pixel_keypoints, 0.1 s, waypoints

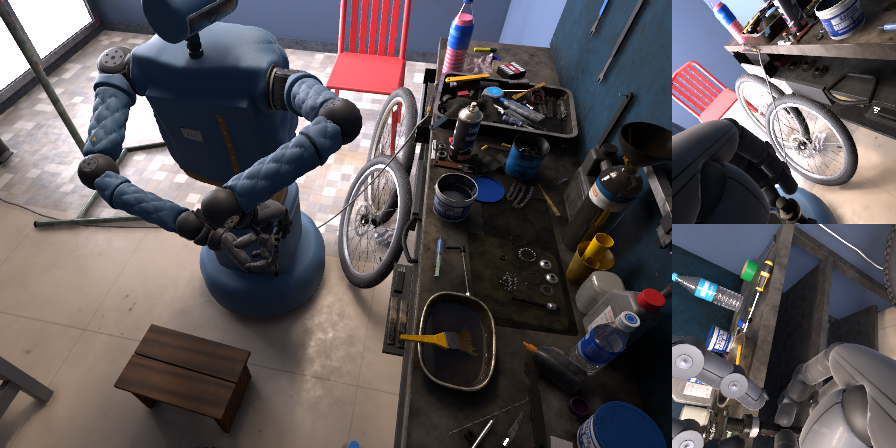R -135 60 987, 97 -20 12, 23 95 -23, 0, tips 17 36 108, 24 52 109, 6 45 63, -14 43 56. L -139 34 954, 0 64 77, -51 66 -55, 24, tips 17 -27 123, 25 -68 125, 6 -67 124, -13 -41 66. Camera 876, 0 -65 -76

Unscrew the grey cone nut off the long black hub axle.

R392551500442530500443542500t505515494i499480481m500499500r500499500 L431467500434528502442513497t500496500i499506500m500505500r500500500
